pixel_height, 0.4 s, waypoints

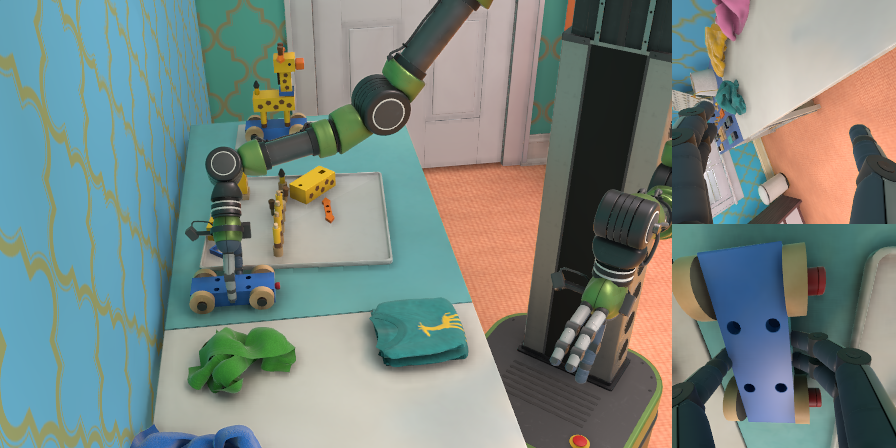R -250 1000 1279, -1 100 -9, -7 8 99, 50, tips 0 -55 145, 12 13 147, -12 13 146. L 328 851 854, -45 66 -59, 40 75 53, 126, tips 0 75 145, 12 -74 147, -12 -74 147. Base. Camera 1029, -2 56 83, 100 4 0

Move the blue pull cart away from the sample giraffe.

R232276038500500500507t500496500i500504500m500504500 L573366178 B500500500
